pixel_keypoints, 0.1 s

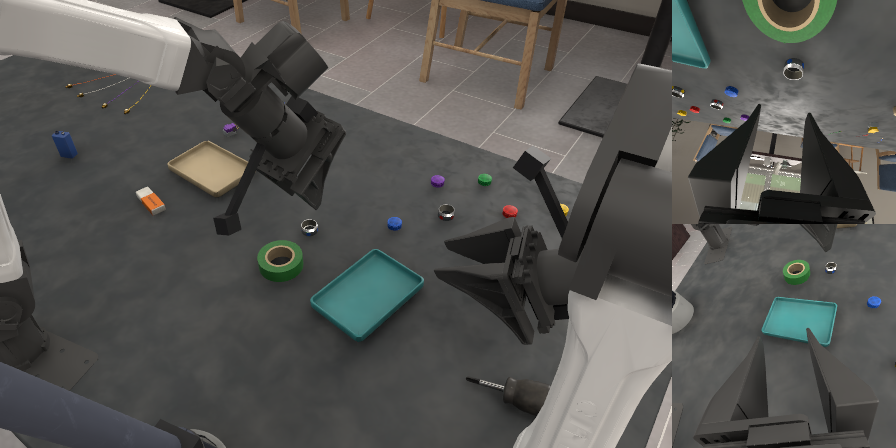R 126 37 631, -81 16 57, 36 -62 69, 45. L -47 -39 793, 43 35 83, -72 -42 55, 46. Camera 580, -4 -74 -67

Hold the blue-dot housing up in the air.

R725525500605581497619519503 L418399500449442502483472498
